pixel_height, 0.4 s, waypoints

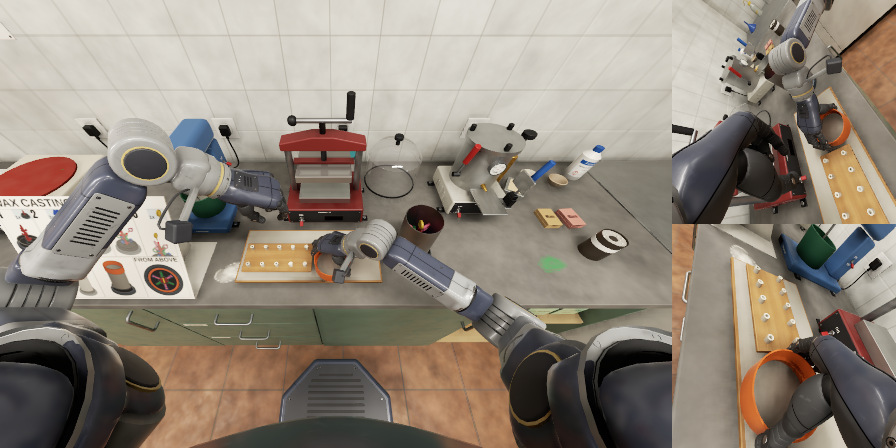R -16 606 315, 0 100 0, -82 0 57, 96, tips 15 -15 121, 21 107 123, 4 104 125, -12 102 121, -28 99 105. L -141 376 304, -5 97 24, -98 0 -19, 13, tips 15 -28 125, 15 -67 125, 6 -43 74, -10 -40 66, -21 -39 60. Base. Head 0 53. Camera 640, 0 80 61, 100 0 0

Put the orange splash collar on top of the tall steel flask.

R331254080500500500494t499508502i499493502m500493501r500497501l500501500 L270217264500500500499t500499500i499500500m500500500r500500500l500500500 E500500
